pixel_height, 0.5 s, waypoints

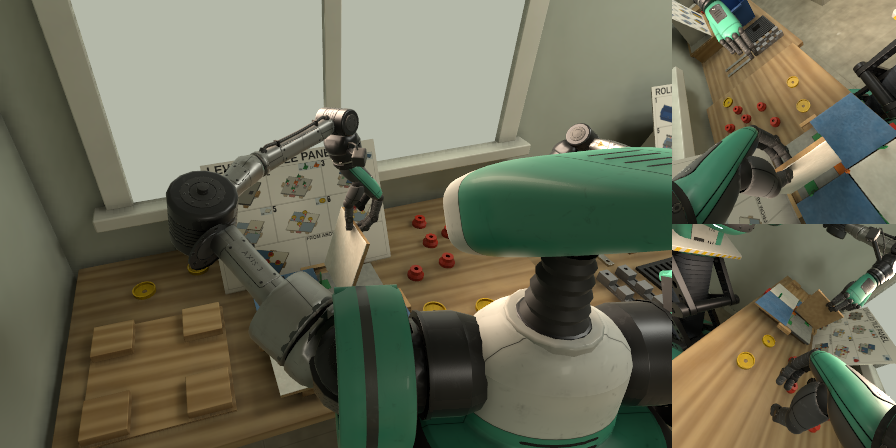R 412 642 839, 0 100 0, -96 0 -29, 26, tips 15 26 124, 24 68 125, 6 68 125, -10 40 66, -22 39 60. L 31 588 781, -34 92 -21, -89 -39 -25, 3, tips 15 -43 123, 24 -62 124, 6 -62 123, -10 -43 56, -22 -42 51. Base. Camera 798, 0 60 80, 100 0 0

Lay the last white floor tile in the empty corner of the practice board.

R521228156t500500500i500500500m500501500r500500500l500500500 L343230200500495502497t503474487i498510497m499511496r500500500l501501500 B500500500
